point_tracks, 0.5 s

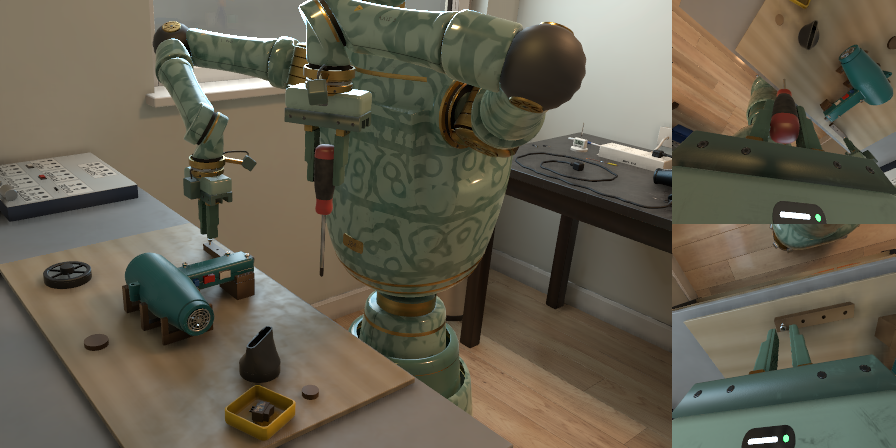R -254 12 1356, -4 93 37, 62 32 -72, 17. L -15 -71 964, -4 93 37, -92 -18 34, 29. Base. Camera 586, 4 -93 -37
0: (206.4, 171.9, 1.311)
1: (203.6, 226.1, 1.369)
2: (212.5, 232.1, 1.342)
10: (327.8, 88.8, 0.919)
11: (309.2, 170.5, 0.972)
12: (340.6, 175.8, 0.956)
base: (0.000, 0.000, 0.000)

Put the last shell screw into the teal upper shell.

0: (205.5, 177.8, 1.315)
1: (202.7, 231.5, 1.374)
2: (211.6, 237.6, 1.347)
10: (327.6, 88.7, 0.919)
11: (317.8, 171.9, 0.968)
12: (331.4, 174.1, 0.960)
